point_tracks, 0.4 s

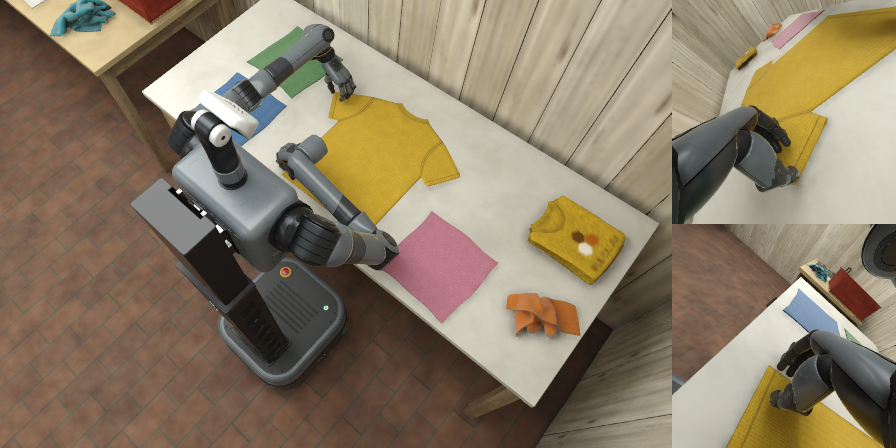R -150 -181 1650, 4 44 90, -75 -58 32, 31, tips 16 23 124, 26 70 125, 6 71 124, -15 71 121. L 6 -470 1786, 4 44 90, -75 -58 32, 31, tips 17 -23 124, 26 -70 124, 6 -70 124, -15 -71 121. Base. Camera 2230, -4 -44 -90
0: (285.3, 147.9, 1.542)
1: (295.4, 172.9, 1.642)
2: (284.4, 164.5, 1.658)
3: (0.016, 0.023, 0.124)
4: (0.026, 0.070, 0.125)
5: (0.006, 0.071, 0.124)
6: (-0.015, 0.071, 0.121)
10: (335.4, 68.6, 1.679)
11: (331.5, 89.1, 1.794)
12: (342.1, 96.1, 1.778)
13: (0.017, -0.023, 0.124)
14: (0.026, -0.070, 0.124)
15: (0.006, -0.070, 0.124)
16: (-0.015, -0.071, 0.121)
base: (0.000, 0.000, 0.000)

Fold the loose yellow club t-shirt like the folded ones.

0: (285.8, 150.4, 1.549)
1: (295.7, 175.1, 1.649)
2: (284.6, 166.6, 1.665)
10: (335.6, 70.7, 1.688)
11: (331.7, 91.0, 1.803)
12: (342.2, 98.0, 1.787)
14: (0.026, -0.069, 0.125)
15: (0.006, -0.071, 0.124)
